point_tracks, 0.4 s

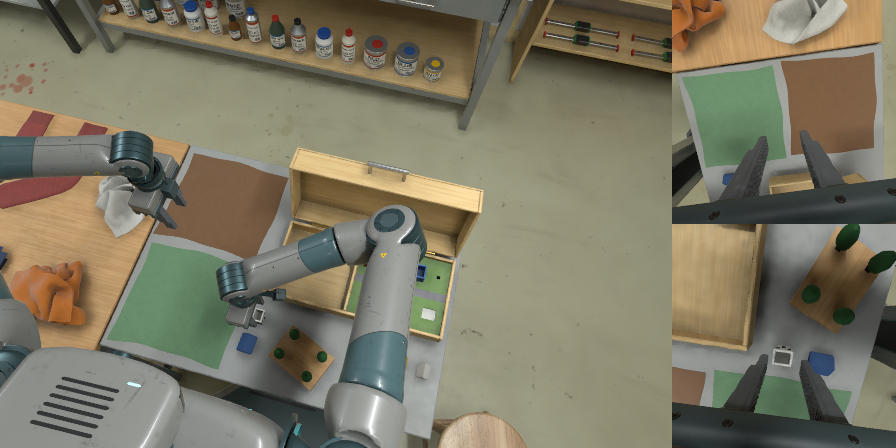R -204 223 1200, 0 41 91, -25 89 -39, 48. L -377 -26 1114, 0 40 92, 25 -89 39, 49. Base. Camera 1265, 0 -40 -92
0: (246.2, 299.0, 1.090)
1: (258.5, 298.5, 1.214)
2: (250.1, 324.4, 1.187)
10: (157.0, 188.4, 1.004)
11: (180.1, 199.4, 1.127)
12: (169.0, 225.2, 1.101)
base: (0.000, 0.000, 0.000)

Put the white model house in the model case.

0: (246.7, 299.7, 1.093)
1: (258.7, 299.0, 1.217)
2: (250.2, 324.9, 1.190)
10: (156.8, 188.4, 1.004)
11: (180.0, 199.5, 1.127)
12: (168.9, 225.2, 1.101)
